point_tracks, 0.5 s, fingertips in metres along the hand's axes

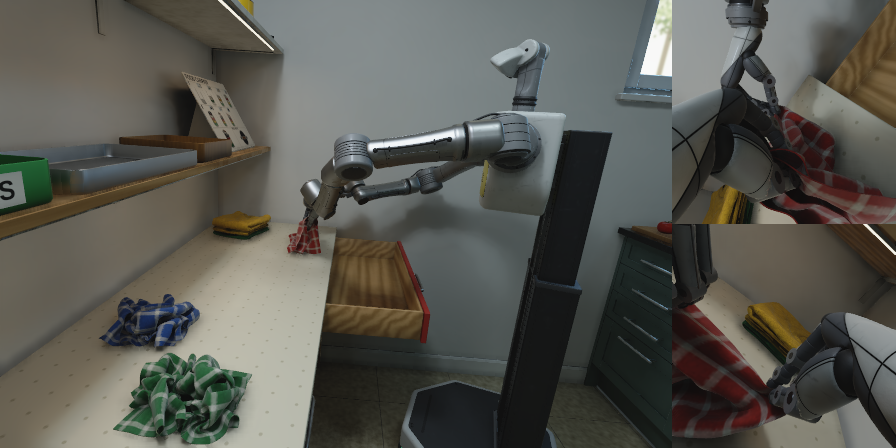R -100 -37 1650, -40 88 25, -92 -40 -7, 0, tips 17 44 134, 26 55 136, 3 51 135, -11 49 131. L -106 3 1503, -32 79 53, -21 48 -85, 0, tips 16 -38 135, 23 -50 125, 5 -48 121, -11 -60 131. Base. Camera 1313, 7 -96 -26
0: (323.1, 190.1, 1.620)
1: (314.6, 215.5, 1.651)
2: (310.4, 213.7, 1.650)
3 thumb: (0.017, 0.044, 0.134)
4 index: (0.026, 0.055, 0.136)
5 middle: (0.003, 0.051, 0.135)
6 ring: (-0.011, 0.049, 0.131)
10: (317.6, 199.4, 1.440)
11: (308.0, 225.0, 1.495)
12: (309.4, 222.6, 1.512)
13 thumb: (0.016, -0.038, 0.135)
14 index: (0.023, -0.050, 0.125)
15 middle: (0.005, -0.048, 0.121)
16 ring: (-0.011, -0.060, 0.131)
base: (0.000, 0.000, 0.000)

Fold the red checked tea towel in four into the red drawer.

0: (333.0, 202.0, 1.636)
1: (323.8, 226.7, 1.666)
2: (319.7, 224.8, 1.665)
3 thumb: (0.023, 0.079, 0.115)
4 index: (0.019, 0.031, 0.125)
5 middle: (0.006, 0.041, 0.128)
6 ring: (-0.011, 0.052, 0.131)
10: (328.0, 212.6, 1.450)
11: (317.4, 237.2, 1.505)
12: (318.7, 234.6, 1.522)
13 thumb: (0.020, -0.055, 0.130)
14 index: (0.021, -0.038, 0.118)
15 middle: (0.005, -0.038, 0.112)
16 ring: (-0.011, -0.059, 0.131)
